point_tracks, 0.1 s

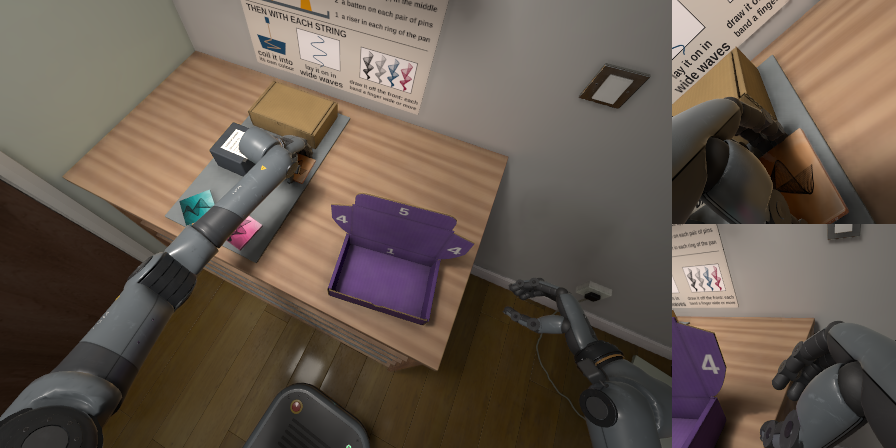R 351 150 617, -58 -3 81, 46 -84 30, 30, tips 17 24 123, 26 70 124, 6 70 124, -15 70 121. L -111 -170 930, 3 44 90, -43 82 -39, 85, tips 16 4 124, 28 -96 125, 6 -99 124, -17 -97 121. Base. Camera 1636, -3 -45 -89
0: (590.7, 316.2, 0.519)
1: (510.9, 311.5, 0.609)
2: (518.3, 288.3, 0.624)
3: (0.017, 0.024, 0.123)
4: (0.026, 0.070, 0.124)
5: (0.006, 0.070, 0.124)
6: (-0.015, 0.070, 0.121)
10: (291.3, 137.5, 0.822)
11: (288.8, 178.8, 0.910)
12: (305.7, 152.3, 0.950)
13: (0.016, 0.004, 0.124)
14: (0.028, -0.096, 0.125)
15: (0.006, -0.099, 0.124)
16: (-0.017, -0.097, 0.121)
base: (0.000, 0.000, 0.000)

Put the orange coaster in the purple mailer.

0: (590.4, 315.7, 0.519)
1: (510.7, 311.1, 0.610)
2: (518.1, 287.9, 0.625)
3: (0.017, 0.023, 0.123)
5: (0.006, 0.071, 0.124)
10: (291.2, 139.0, 0.828)
11: (289.6, 178.5, 0.916)
12: (304.1, 156.1, 0.953)
13: (0.019, -0.037, 0.123)
14: (0.026, -0.068, 0.125)
15: (0.006, -0.090, 0.125)
16: (-0.017, -0.087, 0.121)
